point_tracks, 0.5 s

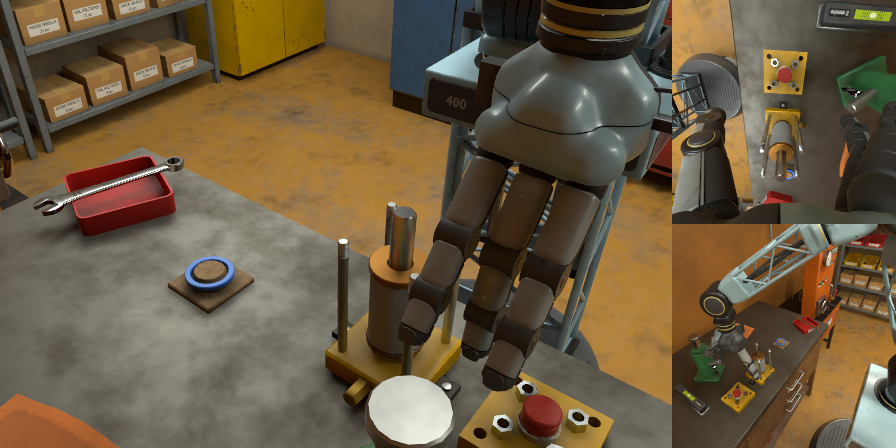R 154 32 479, 1 82 58, -62 46 -64, 152, tips 0 -93 176, 30 125 157, 0 90 178, -30 125 157. Base. Camera 1398, 0 -81 -58
0: (565.8, 123.8, 0.410)
1: (574.7, 214.4, 0.534)
2: (481.2, 327.2, 0.424)
3: (0.000, -0.093, 0.176)
4: (0.030, 0.125, 0.157)
5: (0.000, 0.090, 0.178)
6: (-0.030, 0.125, 0.157)
base: (0.000, 0.000, 0.000)

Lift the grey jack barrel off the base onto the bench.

0: (543.7, 118.9, 0.418)
1: (552.0, 215.1, 0.535)
2: (469.1, 309.8, 0.440)
3: (0.000, -0.077, 0.175)
4: (0.030, 0.124, 0.157)
5: (0.000, 0.074, 0.178)
6: (-0.030, 0.124, 0.157)
